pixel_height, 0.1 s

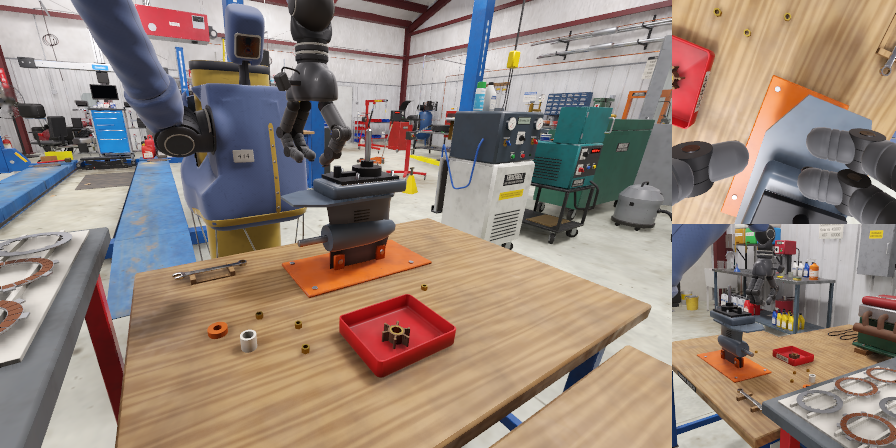R -46 91 629, 0 100 1, -74 -1 68, 36, tips 0 -36 161, 15 24 160, -15 21 160. Camera 384, 1 33 94, 100 -2 0

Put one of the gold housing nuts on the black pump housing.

R296182256500488501490t500507498i500495500m500497500
